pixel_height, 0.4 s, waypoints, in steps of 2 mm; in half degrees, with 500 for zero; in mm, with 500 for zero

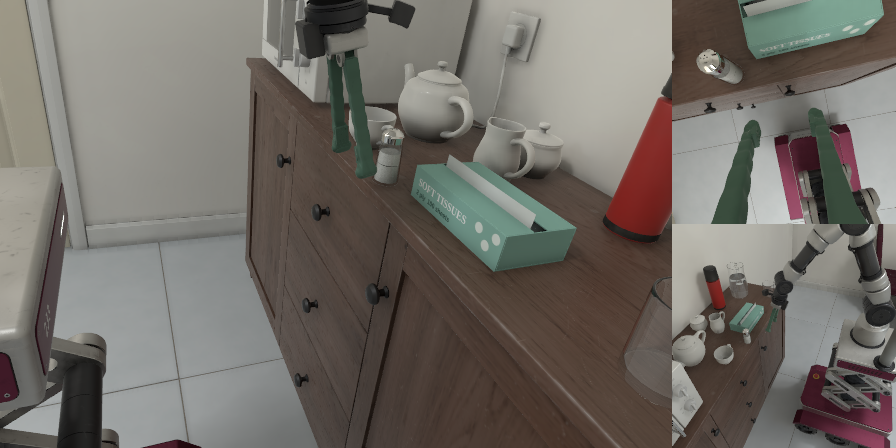R 49 230 592, 24 97 9, 36 0 -93, 67. Camera 1117, 6 50 87, 99 -12 0

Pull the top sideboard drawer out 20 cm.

R284157411508500482500
